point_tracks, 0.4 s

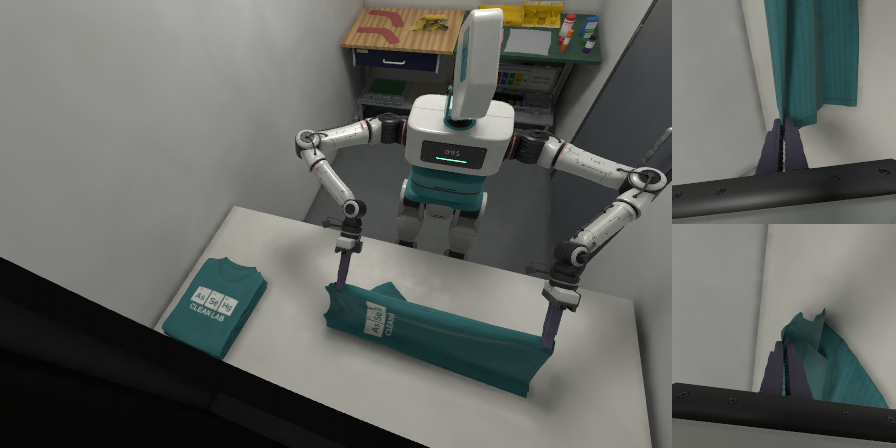R 15 204 1113, -18 98 13, 30 -7 95, 4. L 592 334 941, -17 98 13, 30 -7 95, 4. Base. Camera 1218, -11 -58 -81
0: (346.1, 249.6, 1.098)
1: (338.5, 285.3, 1.102)
2: (340.6, 283.5, 1.125)
10: (556.4, 301.3, 0.926)
11: (544.1, 339.9, 0.953)
12: (546.6, 343.5, 0.930)
base: (0.000, 0.000, 0.000)

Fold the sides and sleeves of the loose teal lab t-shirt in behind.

0: (349.5, 246.9, 1.138)
1: (342.5, 281.2, 1.145)
2: (344.3, 279.6, 1.165)
10: (551.9, 296.1, 0.965)
11: (540.1, 333.2, 0.993)
12: (542.2, 336.1, 0.972)
